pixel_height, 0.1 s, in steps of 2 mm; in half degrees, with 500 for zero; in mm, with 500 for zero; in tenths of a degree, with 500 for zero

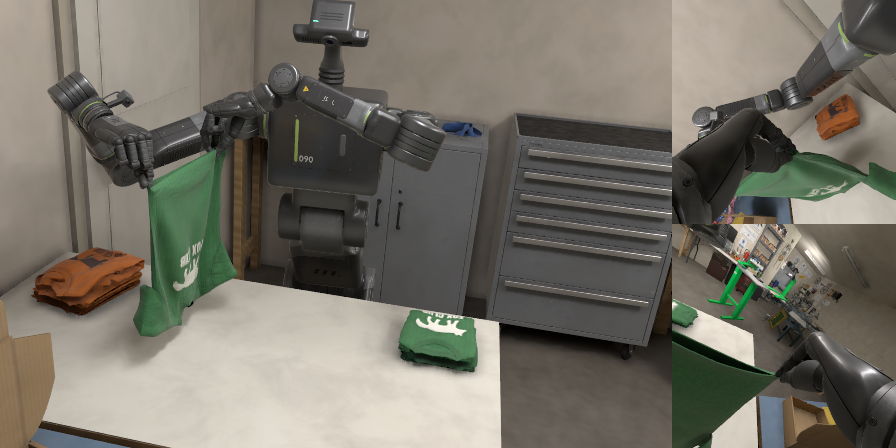R -327 417 1201, 34 91 -22, 77 -41 -50, 0, tips 8 47 124, 18 48 125, 6 46 62, -10 43 56, -22 41 51. L -239 417 1437, -31 93 -19, 94 26 -23, 0, tips 13 -40 125, 24 -47 125, 6 -50 126, -10 -43 56, -22 -42 51. Base. Camera 1590, 3 37 93, 100 -7 0

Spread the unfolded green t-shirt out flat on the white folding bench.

R158194575501501502500t511534482i506469481m500499501r500500500l501500500 L224161575501503501500t506464481i494516492m499517489r500501500l500500500
